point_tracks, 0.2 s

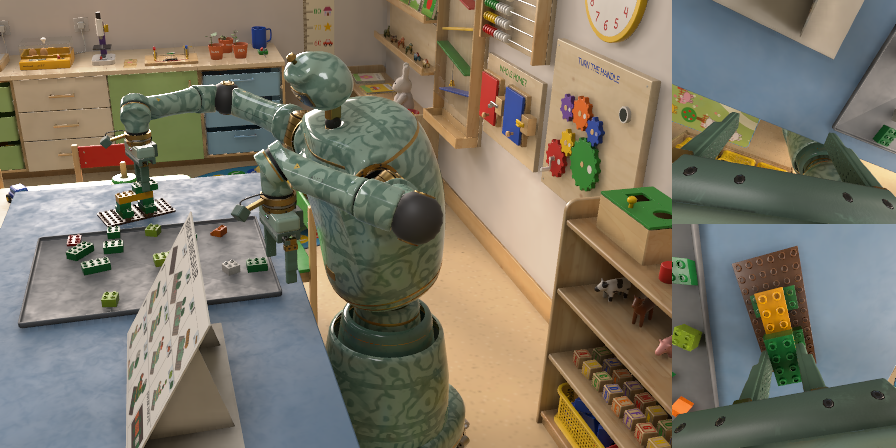R -527 -108 2129, 0 91 42, -54 -36 76, 31. L -109 78 1543, 0 90 43, -39 -39 83, 110. Base. Camera 893, 0 -90 -43
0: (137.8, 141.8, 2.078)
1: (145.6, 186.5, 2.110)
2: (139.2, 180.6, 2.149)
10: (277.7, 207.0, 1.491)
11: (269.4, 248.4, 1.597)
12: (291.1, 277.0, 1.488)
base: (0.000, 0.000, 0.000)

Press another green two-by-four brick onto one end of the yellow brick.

0: (137.2, 141.2, 2.079)
1: (144.7, 185.3, 2.114)
2: (139.6, 180.5, 2.145)
10: (277.0, 206.6, 1.491)
11: (268.7, 248.1, 1.597)
12: (290.4, 276.6, 1.488)
